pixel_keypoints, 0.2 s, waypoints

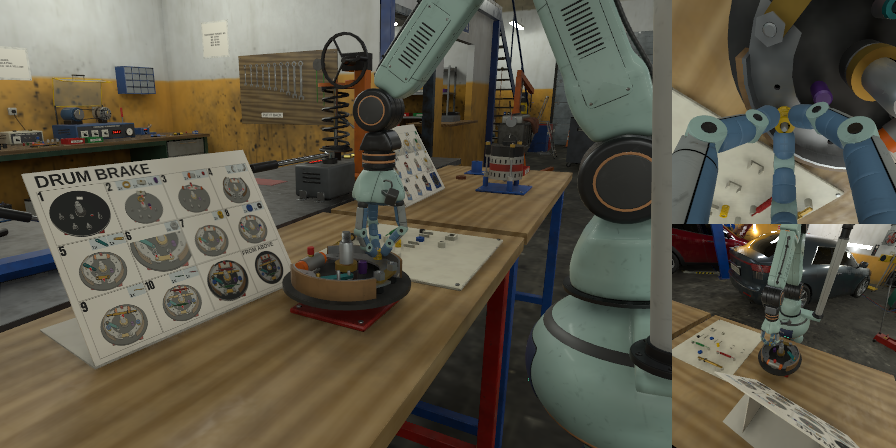R 79 45 887, 1 97 25, -94 -8 35, 10, tips 0 -13 146, 11 6 147, -11 7 146. Base. Camera 355, -1 -97 -25

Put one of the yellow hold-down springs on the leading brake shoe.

R541443501545538503535536499t500509495i487494492m513494492 B500500500
